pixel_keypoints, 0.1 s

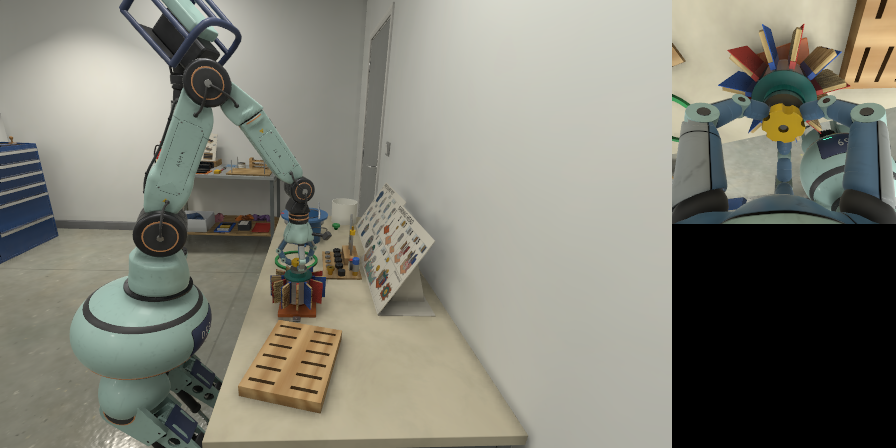R -119 133 1017, -5 94 33, -68 21 -70, 37, tips 0 -27 132, 23 14 132, -22 13 132. Base. Camera 612, 5 -94 -33

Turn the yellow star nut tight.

R462508500470557500453565501t500496500i504502500m497502500 B500500500
